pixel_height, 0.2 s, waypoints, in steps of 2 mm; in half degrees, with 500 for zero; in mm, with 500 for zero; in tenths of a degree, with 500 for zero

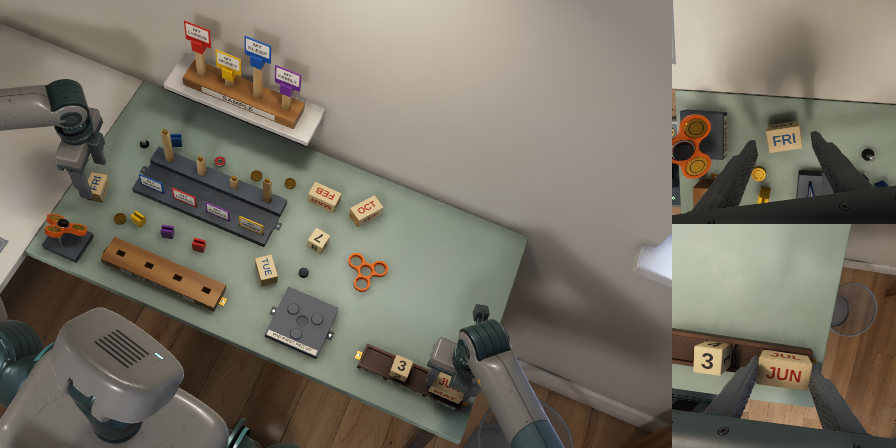R 354 1442 406, -1 100 0, 92 0 -38, 65. L -391 1424 836, 0 100 0, 18 0 98, 76. Base. Camera 2269, 8 88 46, 100 -9 0

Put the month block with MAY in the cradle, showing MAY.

R447387410500500500490 L092175423 B500500500
